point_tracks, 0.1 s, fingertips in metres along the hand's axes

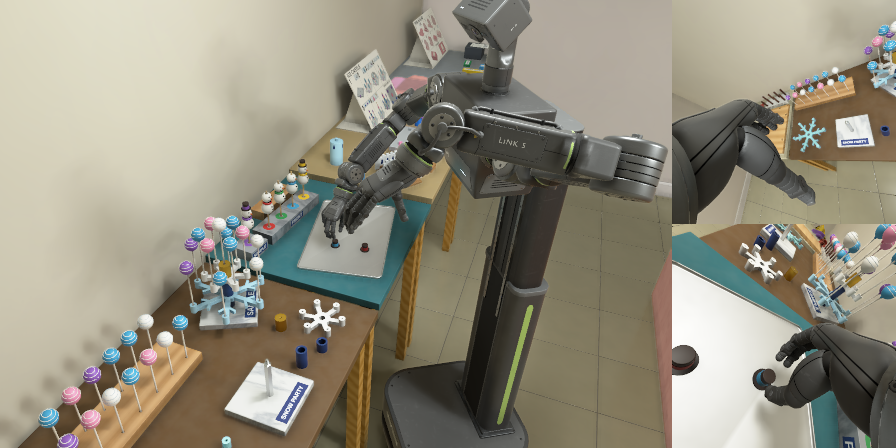R 1 29 1803, -1 83 56, -58 45 -68, 33, tips 13 17 104, 20 62 105, 6 62 105, -8 34 55, -18 33 50. L 71 -8 961, 0 83 56, 98 -10 16, 81, tips 13 10 103, 18 -89 104, 3 -90 105, -11 -90 102, -24 -88 86. Base. Camera 1058, 0 -83 -56
0: (335.4, 200.5, 1.736)
1: (339.8, 228.1, 1.821)
2: (330.5, 235.4, 1.785)
3 thumb: (0.013, 0.017, 0.104)
4 index: (0.020, 0.062, 0.105)
5 middle: (0.006, 0.062, 0.105)
6 ring: (-0.008, 0.034, 0.055)
7 little: (-0.018, 0.033, 0.050)
10: (379.0, 156.9, 0.894)
11: (403.3, 215.7, 0.969)
12: (347.5, 221.3, 0.953)
13 thumb: (0.013, 0.010, 0.103)
14 index: (0.018, -0.089, 0.104)
15 middle: (0.003, -0.090, 0.105)
16 ring: (-0.011, -0.090, 0.102)
17 little: (-0.024, -0.088, 0.086)
base: (0.000, 0.000, 0.000)

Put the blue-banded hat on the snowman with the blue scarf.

0: (334.5, 206.7, 1.744)
1: (339.0, 233.8, 1.829)
2: (329.6, 241.3, 1.793)
10: (378.8, 157.0, 0.894)
11: (403.2, 215.8, 0.969)
12: (347.4, 221.4, 0.953)
